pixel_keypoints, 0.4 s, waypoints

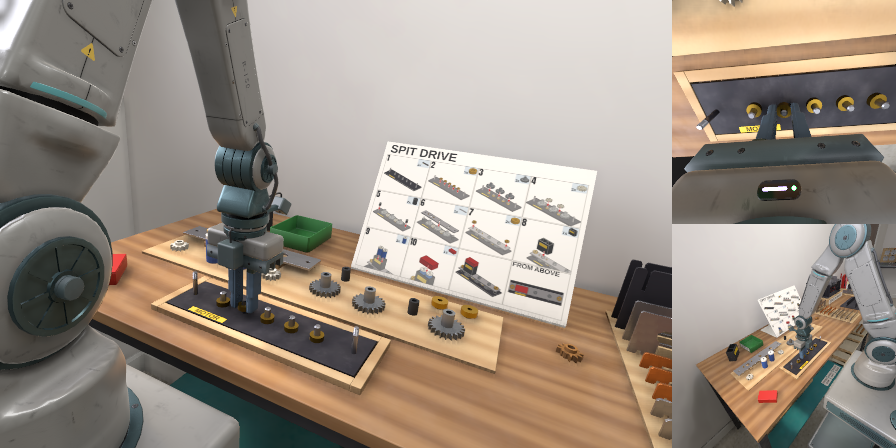R -148 125 643, -9 94 33, 90 21 -38, 20. Base. Camera 1220, 9 -94 -32

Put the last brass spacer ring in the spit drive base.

R409517504400616501415624507
